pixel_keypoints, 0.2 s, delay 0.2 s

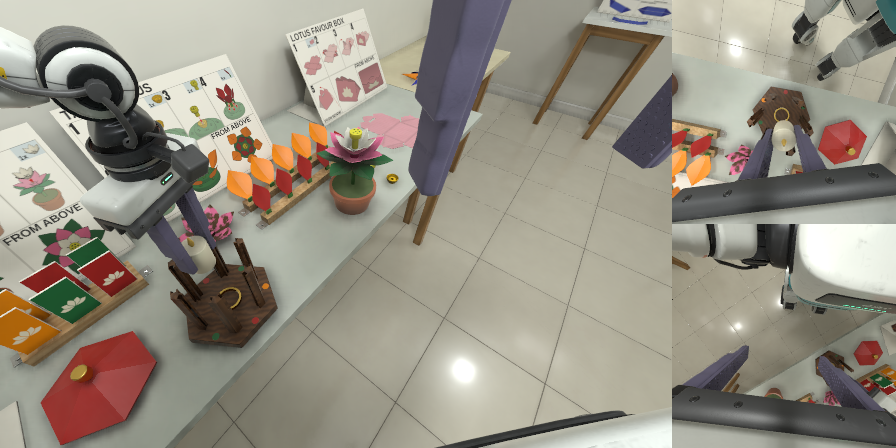R 119 -41 163, 0 66 75, -98 13 -12, 128. L -212 44 437, -1 66 75, -30 71 -63, 37. Base. Camera 544, 0 -66 -75

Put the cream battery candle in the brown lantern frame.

R906052496 L346492620371571626379557569 B500500500
